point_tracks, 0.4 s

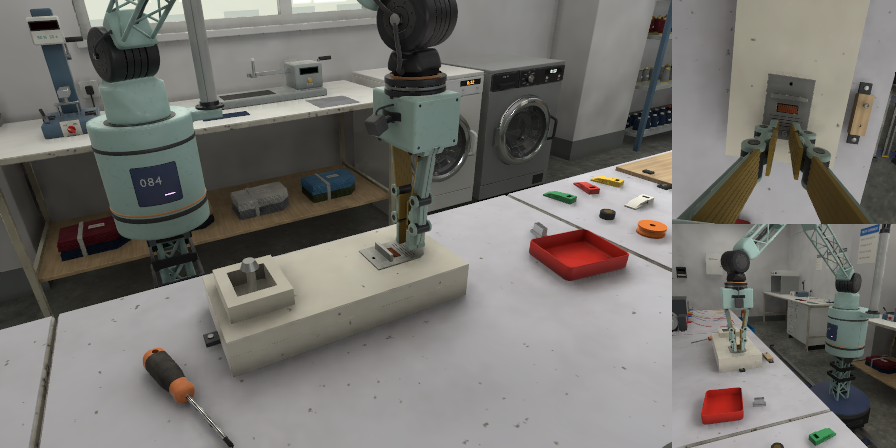R 128 15 775, 5 89 45, -43 -39 82, 18. Camera 461, -5 -89 -45
0: (411.5, 165.7, 0.721)
1: (415.7, 236.4, 0.760)
2: (403.4, 227.4, 0.790)

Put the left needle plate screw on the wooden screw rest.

0: (410.9, 167.2, 0.722)
1: (412.2, 235.5, 0.768)
2: (405.8, 230.8, 0.784)
